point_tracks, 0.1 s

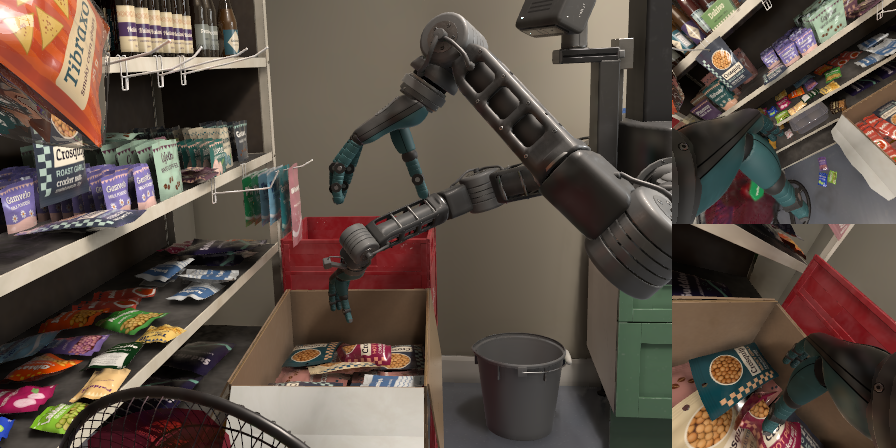R 15 219 1868, 5 98 21, -33 -18 93, 87, tips 15 -4 125, 21 97 126, 4 100 125, -13 101 122. L 64 -45 1057, 5 98 21, 100 -3 -8, 96, tips 15 12 123, 21 -106 124, 4 -106 125, -13 -107 122. Base. Camera 1159, -5 -98 -21
0: (338.6, 264.2, 1.843)
1: (348.4, 316.8, 1.819)
2: (333.9, 304.4, 1.918)
3: (0.015, -0.004, 0.125)
4: (0.021, 0.097, 0.126)
5: (0.004, 0.100, 0.125)
6: (-0.013, 0.101, 0.122)
10: (377.1, 105.3, 1.032)
11: (421.4, 189.5, 1.052)
12: (339.4, 192.3, 1.061)
13: (0.015, 0.012, 0.123)
14: (0.021, -0.106, 0.124)
15: (0.004, -0.106, 0.125)
16: (-0.013, -0.107, 0.122)
base: (0.000, 0.000, 0.000)

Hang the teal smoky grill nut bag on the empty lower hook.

0: (334.7, 264.5, 1.847)
1: (347.4, 316.3, 1.826)
2: (327.3, 305.2, 1.917)
3: (0.015, -0.003, 0.125)
4: (0.021, 0.097, 0.125)
5: (0.004, 0.097, 0.125)
6: (-0.013, 0.098, 0.122)
10: (377.1, 105.3, 1.032)
11: (421.4, 189.4, 1.052)
12: (339.4, 192.3, 1.061)
